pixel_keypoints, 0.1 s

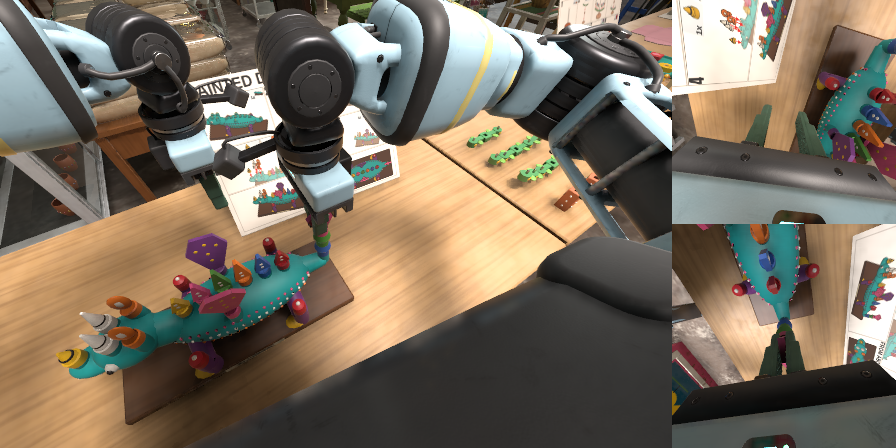R -28 -2 383, 0 60 80, -49 -70 52, 7. L -199 -52 434, 0 60 80, 50 69 -53, 35. Base. Camera 479, 0 -60 -80

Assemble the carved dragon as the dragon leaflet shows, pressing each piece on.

R474399503487512494474484509 L346355500 B500500500
